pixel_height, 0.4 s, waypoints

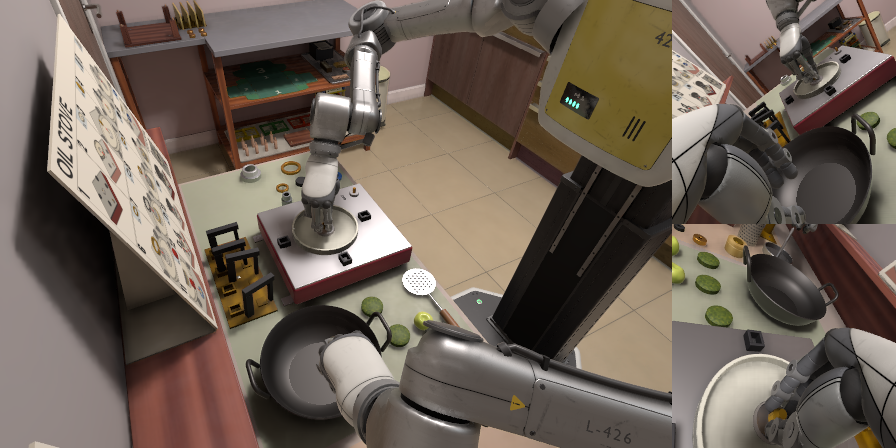R -16 611 639, 1 100 2, -24 2 -97, 6, tips 17 39 134, 27 60 136, 6 61 135, -11 47 60. L 28 541 246, -9 98 19, 42 20 -88, 26, tips 15 -30 134, 25 -71 135, 7 -72 135, -11 -43 71. Base. Camera 699, 1 69 72, 100 -1 0

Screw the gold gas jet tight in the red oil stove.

R325221088499596502494t501515495i497491497m500494498r500499500 L350381158500499500501t500500500i500500500m500500500r500500500 B500500500
